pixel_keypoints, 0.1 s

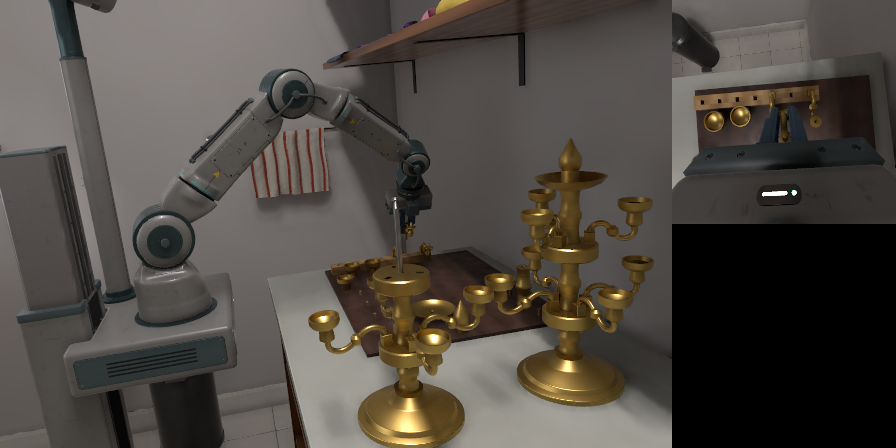R 186 10 1421, 1 75 66, 98 -14 14, 13. Base. Camera 479, -10 -97 -23

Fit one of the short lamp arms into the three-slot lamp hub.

R569441458561497461569496460 B500500500
